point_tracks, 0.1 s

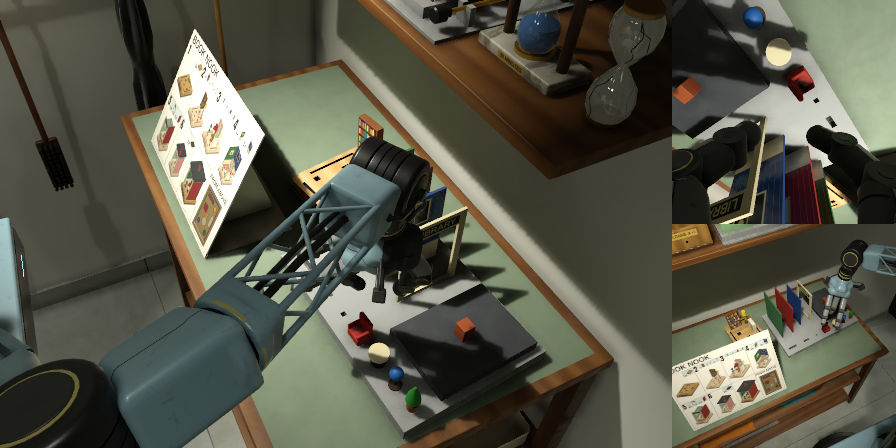R 69 94 1014, 2 54 84, -99 -11 10, 42, tips 0 -34 176, 30 124 157, 0 32 178, -30 125 157. Base. Camera 973, 0 -70 -71
0: (381.2, 243.3, 0.913)
1: (398.0, 284.5, 1.011)
2: (358.9, 279.9, 1.017)
3: (0.000, -0.034, 0.176)
4: (0.030, 0.124, 0.157)
5: (0.000, 0.032, 0.178)
6: (-0.030, 0.125, 0.157)
base: (0.000, 0.000, 0.000)

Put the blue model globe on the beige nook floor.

0: (398.6, 281.1, 0.906)
1: (408.4, 318.4, 1.007)
2: (368.9, 314.9, 1.007)
3: (0.000, -0.034, 0.175)
6: (-0.030, 0.125, 0.156)
